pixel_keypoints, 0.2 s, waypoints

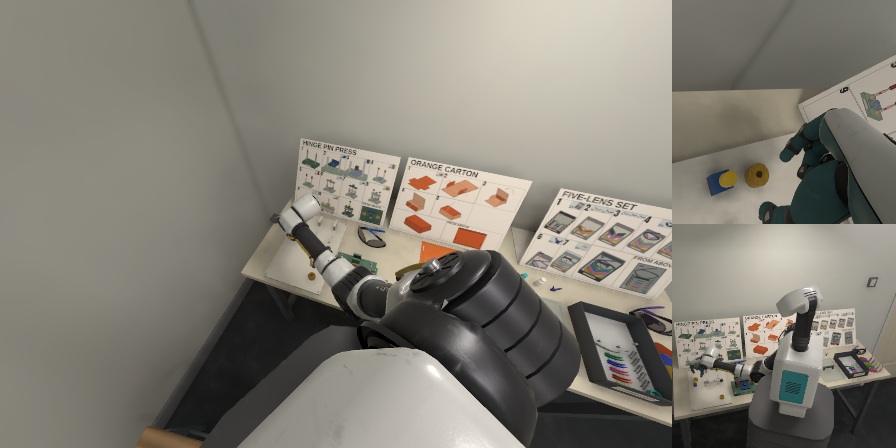R -144 1 902, 1 63 78, -40 -71 58, 28, tips 15 17 124, 15 76 126, 6 44 75, -10 40 66, -21 39 60. Base. Head -41 51. Camera 763, 0 -63 -78

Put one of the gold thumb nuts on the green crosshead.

R457469519463503522461495512t501511499i501487498m501500497r500500497l501500498 B500500500
